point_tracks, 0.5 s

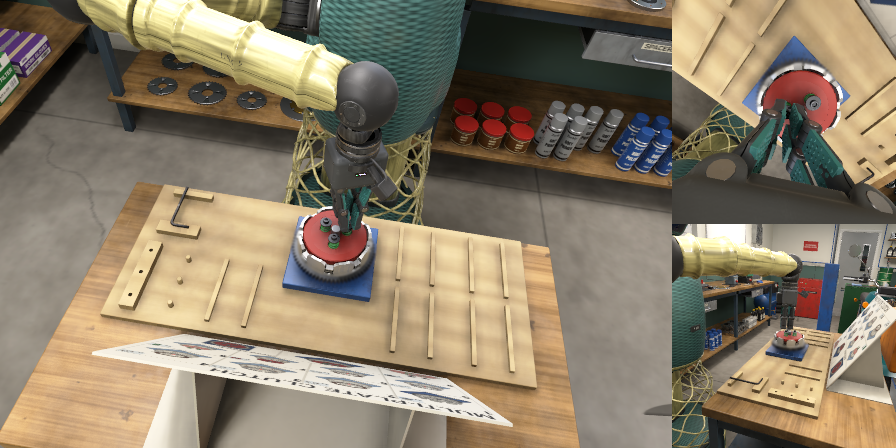R 19 -18 821, -8 63 78, -96 17 -24, 8. Camera 752, 8 -62 -78
0: (354.3, 158.6, 0.728)
1: (354.4, 210.4, 0.825)
2: (338.2, 213.3, 0.818)

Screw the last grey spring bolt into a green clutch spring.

0: (358.6, 159.7, 0.728)
1: (355.7, 213.9, 0.820)
2: (343.8, 210.9, 0.822)
